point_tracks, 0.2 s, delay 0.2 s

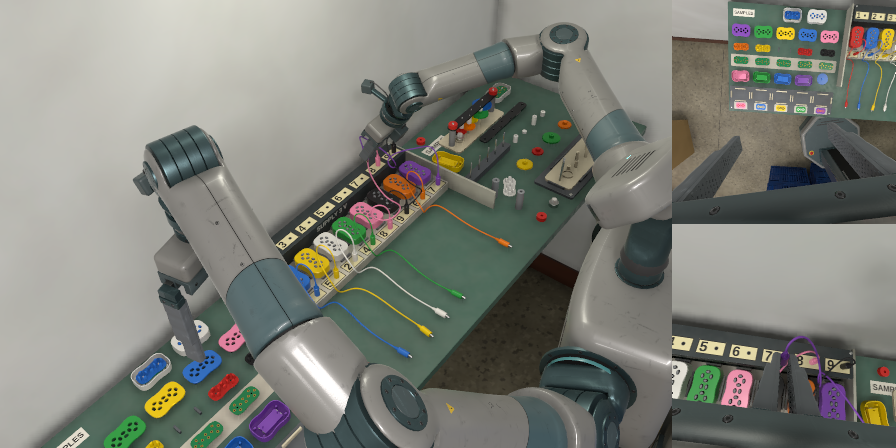R 78 -175 1744, -30 41 86, 65 -57 50, 11. L -147 119 949, 7 71 70, 48 -64 60, 128. Base. Camera 1264, -7 -71 -70
0: (384.3, 126.0, 1.641)
1: (362.8, 155.1, 1.736)
2: (370.8, 148.4, 1.752)
10: (207.6, 251.0, 0.865)
11: (255.2, 274.3, 0.994)
12: (191.7, 353.6, 0.905)
base: (0.000, 0.000, 0.000)

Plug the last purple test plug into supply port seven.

0: (389.0, 152.9, 1.683)
1: (360.9, 168.9, 1.781)
2: (366.0, 164.7, 1.791)
10: (208.1, 250.8, 0.865)
11: (255.6, 274.1, 0.994)
12: (192.2, 353.3, 0.905)
